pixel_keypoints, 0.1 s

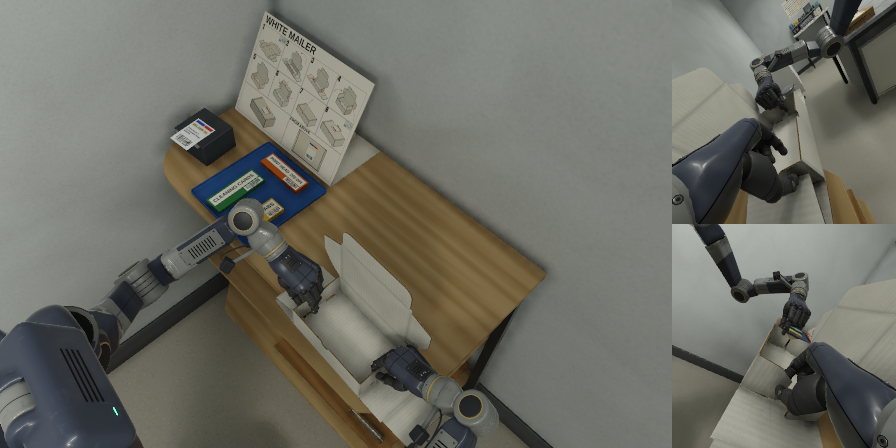R 90 312 1184, -43 31 85, -53 -84 4, 0, tips 16 44 122, 17 56 125, 6 45 63, -10 43 55, -22 42 51. L -66 177 1248, 21 71 67, -75 -32 57, 18, tips 15 -24 124, 15 -71 126, 7 -44 74, -10 -40 66, -21 -39 59. Base. Camera 2019, 0 -60 -80

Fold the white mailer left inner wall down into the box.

R572715509543729507538718507t503527485i506469483m500500500r500499501l500500500 L461572496462612503477628503t500502501i500500499m500500500r500500500l500500500 B500500500
